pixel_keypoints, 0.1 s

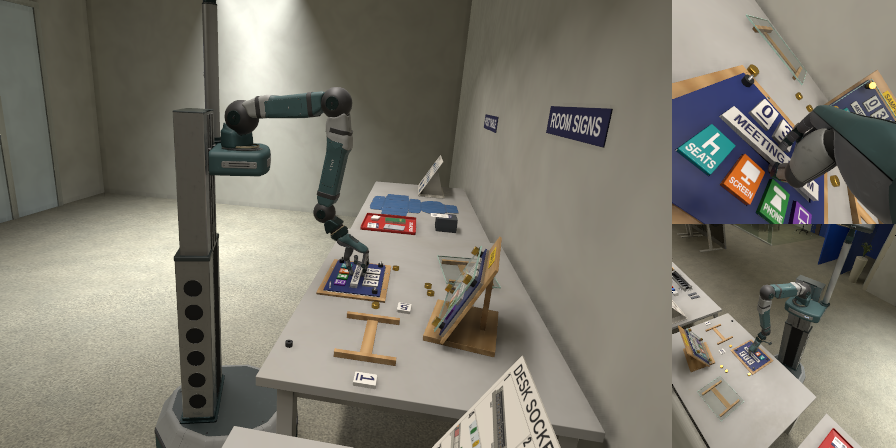R 72 166 1516, -2 99 16, 99 4 -16, 10, tips 14 30 123, 15 66 126, 6 44 63. Base. Camera 606, 5 -96 -28

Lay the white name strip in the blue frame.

R521519500513570501525572500t500497500i500501500m500500500
